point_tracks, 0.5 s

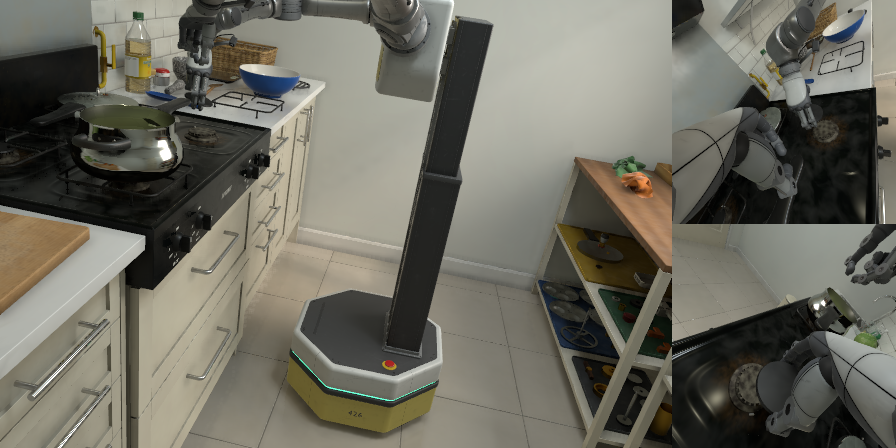R -394 -356 1607, -24 86 46, 11 49 -86, 73, tips 11 5 134, 26 96 135, 7 93 136, -11 46 60. L -336 -394 1369, -15 90 40, 58 41 -70, 6, tips 17 -35 123, 18 -67 124, 7 -47 80, -11 -44 71. Base. Camera 1408, 15 -90 -40
0: (203.4, 57.7, 1.552)
1: (199.3, 94.4, 1.647)
2: (196.1, 104.1, 1.567)
3: (0.011, 0.005, 0.134)
4: (0.026, 0.096, 0.135)
5: (0.007, 0.093, 0.136)
6: (-0.011, 0.046, 0.060)
10: (200.1, 10.2, 1.321)
11: (199.7, 63.1, 1.360)
12: (195.5, 60.9, 1.378)
13: (0.017, -0.035, 0.123)
14: (0.018, -0.067, 0.124)
15: (0.007, -0.047, 0.080)
16: (-0.011, -0.044, 0.071)
base: (0.000, 0.000, 0.000)

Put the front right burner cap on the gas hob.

0: (197.6, 56.8, 1.549)
1: (197.0, 96.7, 1.633)
2: (193.9, 102.8, 1.563)
3: (0.007, 0.015, 0.134)
4: (0.025, 0.088, 0.135)
5: (0.007, 0.090, 0.135)
6: (-0.011, 0.047, 0.061)
10: (200.2, 10.2, 1.321)
11: (199.8, 63.1, 1.360)
12: (195.5, 60.9, 1.379)
13: (0.018, -0.035, 0.123)
14: (0.018, -0.066, 0.123)
16: (-0.011, -0.044, 0.072)
